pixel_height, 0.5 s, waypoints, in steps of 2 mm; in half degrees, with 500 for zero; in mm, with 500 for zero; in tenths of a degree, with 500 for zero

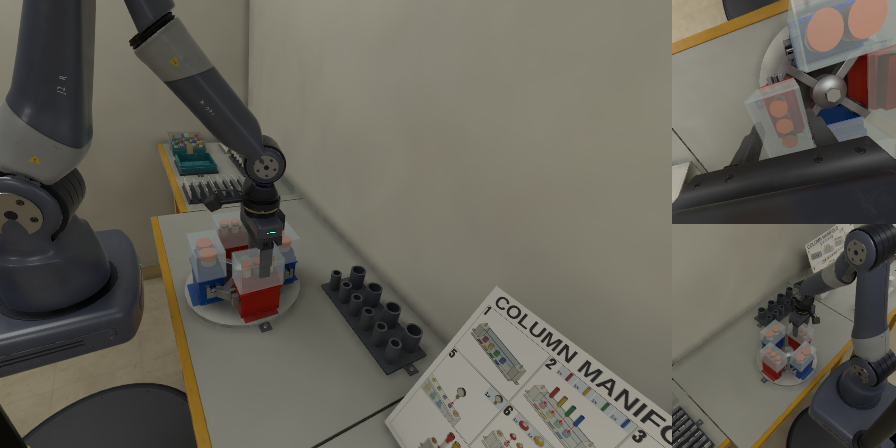R -98 428 545, 0 100 0, -51 0 86, 59. Base. Camera 1363, 7 50 86, 99 -15 0

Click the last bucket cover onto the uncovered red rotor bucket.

R258262466500500500491 B500500500
